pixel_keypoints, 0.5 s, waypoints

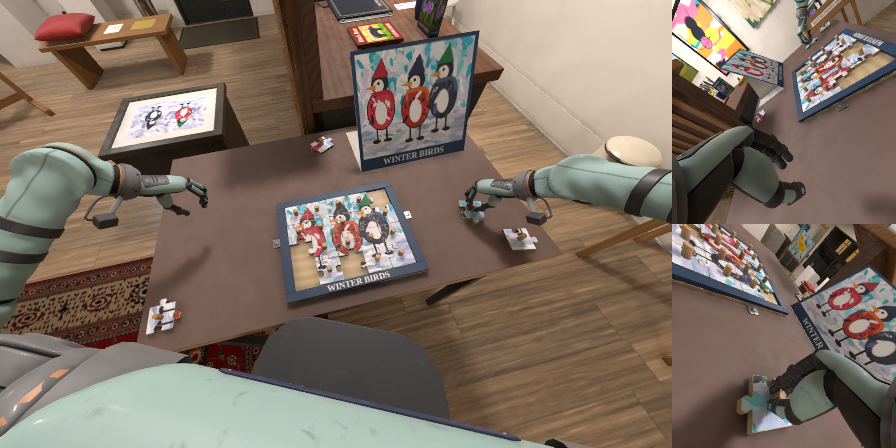R 363 -46 590, 4 50 87, -70 -60 38, 4, tips 13 29 104, 20 44 105, 5 47 106. L -329 -39 519, 4 50 87, -77 57 -29, 27, tips 13 -20 104, 20 -59 105, 5 -59 106. Camera 528, -4 -50 -87

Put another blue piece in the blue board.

R661404432635459446630455442t501508497i498495498m500496498 L320419500346483498368464502t500500500i501500501m500500500
